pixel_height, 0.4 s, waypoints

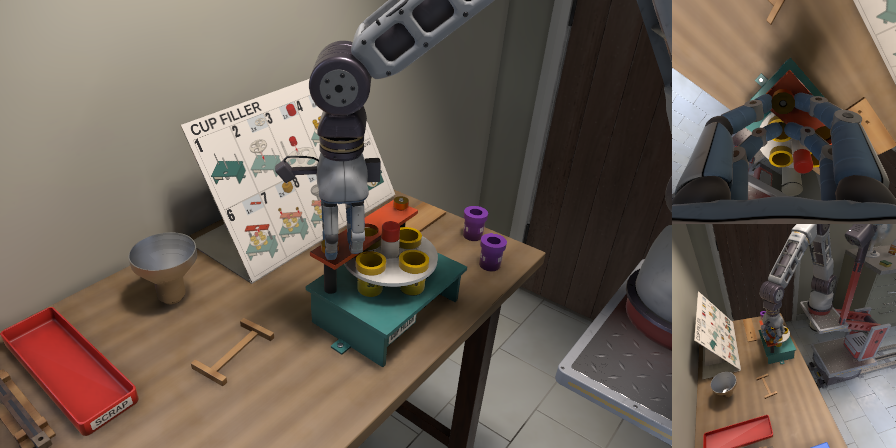R 6 492 705, 0 100 0, -8 0 100, 20, tips 18 -18 147, 18 18 147, -18 8 144, -18 -10 144. Base. Camera 657, 0 55 84, 100 1 0

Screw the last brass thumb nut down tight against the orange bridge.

R337247164500604500484t500511496i500488495m500497498r500504498 B500500500
